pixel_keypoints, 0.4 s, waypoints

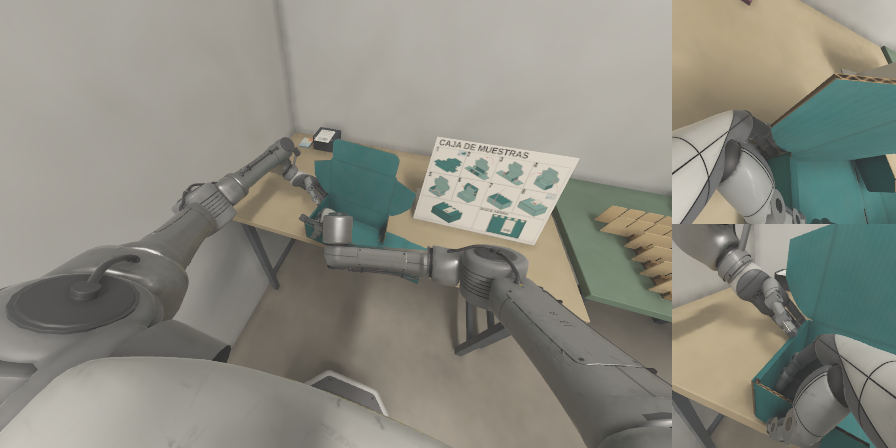R -73 21 794, -46 48 75, 28 -72 63, 33, tips 14 25 134, 24 73 135, 6 74 136, -11 70 131. L -44 -87 849, 57 81 -16, -43 13 -89, 76, tips 12 -8 134, 25 -99 135, 7 -101 136, -11 -100 131. Base. Camera 1438, 0 -65 -76

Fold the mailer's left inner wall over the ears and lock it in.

R493480502477514505480500497t500502500i501501501m500500500r500500500 L469430493483468508492464494t500499500i500500500m500506500r500501500 B500500500
